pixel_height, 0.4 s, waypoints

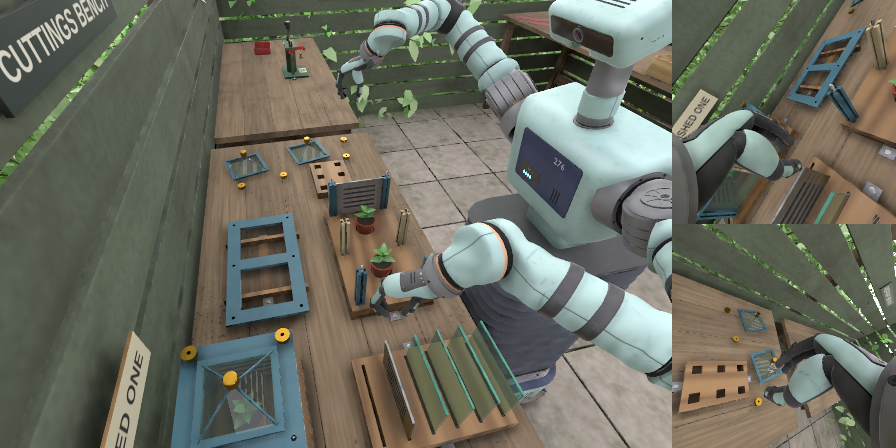R 36 399 933, 0 100 0, -84 0 54, 29, tips 13 19 104, 20 60 105, 6 60 105. L 97 505 317, -1 100 1, 99 1 -10, 20, tips 12 -23 104, 20 -56 106, 5 -56 105. Base. Camera 690, -1 69 72, 100 1 0

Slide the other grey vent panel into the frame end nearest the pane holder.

R349095292t500500500i500500500m500500500 L404357168499474498501t500500500i500500500m500500500 B500500500
